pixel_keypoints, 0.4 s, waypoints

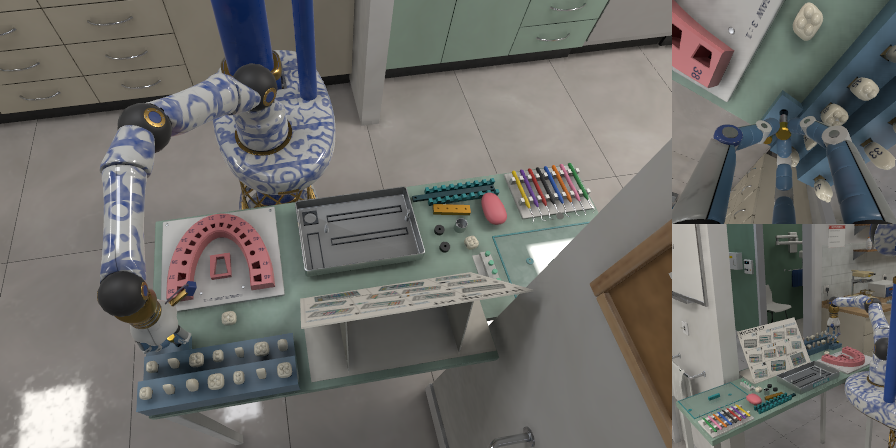R -348 238 958, -1 49 87, 27 84 -48, 13, tips 0 -14 146, 12 7 146, -13 8 146. Base. Camera 1030, 0 -50 -87

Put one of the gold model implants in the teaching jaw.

R330597490346623487351633496t500509496i489493494m511493494 B500500500
